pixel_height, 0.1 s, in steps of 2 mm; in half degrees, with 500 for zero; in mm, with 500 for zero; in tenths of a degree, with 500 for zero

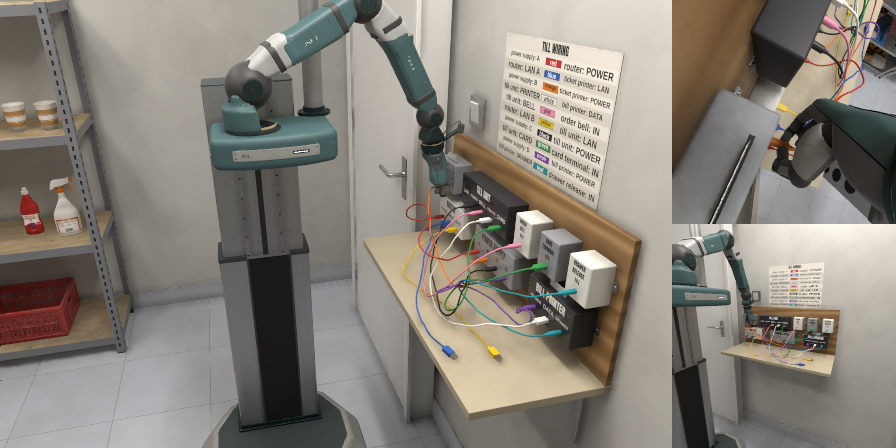R 291 596 1546, 14 76 63, 1 64 -77, 0, tips 16 35 106, 19 55 108, 7 45 63. Base. Camera 1664, -1 41 91, 100 3 0

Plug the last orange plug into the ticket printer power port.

R441186534501502497501t505522487i504480486m500500499 B500500500
